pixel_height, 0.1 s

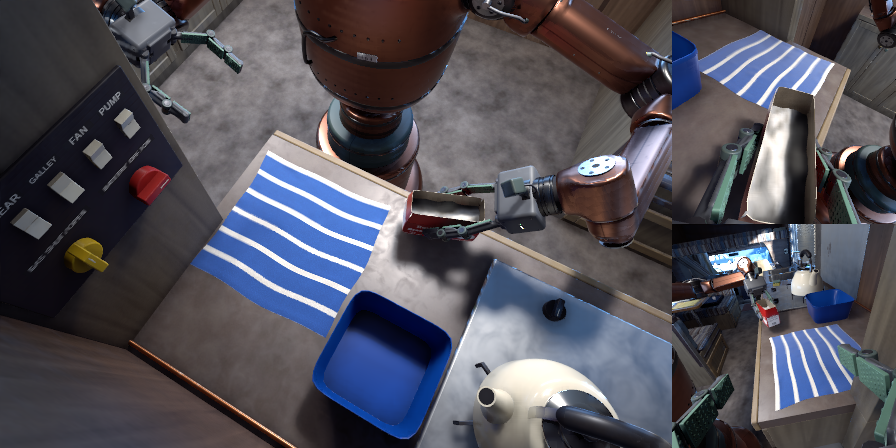R -214 557 512, 77 41 -49, -49 -10 -86, 138. L 192 684 330, -75 64 14, 17 0 98, 62. Camera 758, 0 91 41, 100 0 0

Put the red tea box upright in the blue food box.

R215092201 L442202125500480500492
